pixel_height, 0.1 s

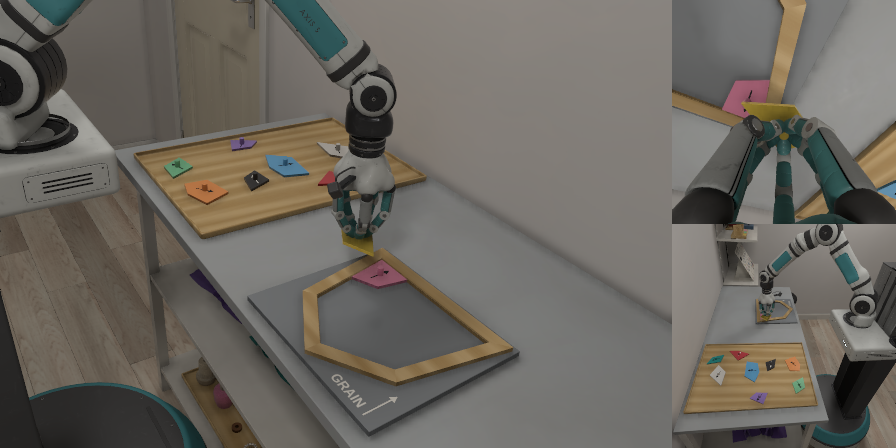R 74 558 930, 0 100 1, -10 -1 100, 5, tips 0 -10 146, 10 -3 147, 6 9 147, -7 9 147, -10 -3 147. Base. Camera 641, 3 51 86, 100 -6 0

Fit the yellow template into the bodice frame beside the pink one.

R374238082499480499510t500520487i472509477m483475477r518477478l528511477 B500500500
